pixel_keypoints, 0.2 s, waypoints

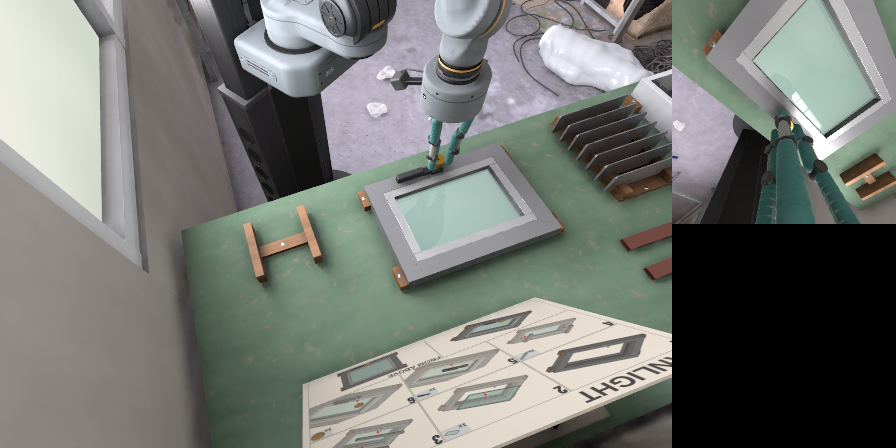R 200 -131 741, 9 50 86, 32 81 -50, 25. Base. Camera 661, -9 -50 -86

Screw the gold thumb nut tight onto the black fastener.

R611329500596388497605409503 B500500500
